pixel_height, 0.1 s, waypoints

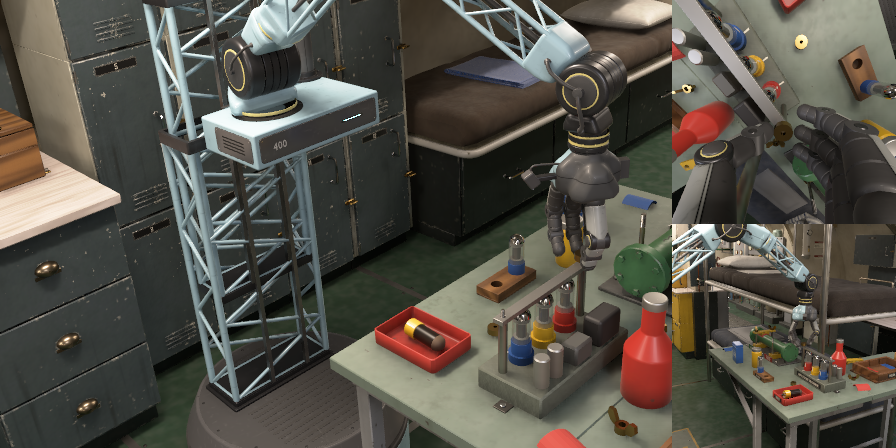R 341 659 1144, 0 100 0, -8 0 100, 27, tips 0 -26 176, 30 25 178, 0 24 178, -30 24 178. Camera 826, -4 45 89, 100 9 0

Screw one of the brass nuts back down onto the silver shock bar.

R581248168500532499497t500503500i500499501m500498500r500500500
